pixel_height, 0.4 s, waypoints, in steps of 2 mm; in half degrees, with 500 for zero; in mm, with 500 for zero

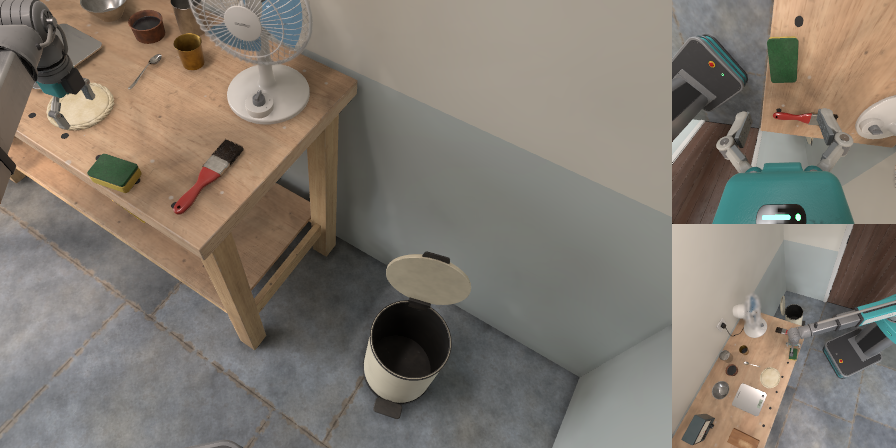R -485 683 668, 0 100 0, 32 0 95, 70. Camera 1769, 1 85 52, 100 -1 0

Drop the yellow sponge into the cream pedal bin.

R100148489
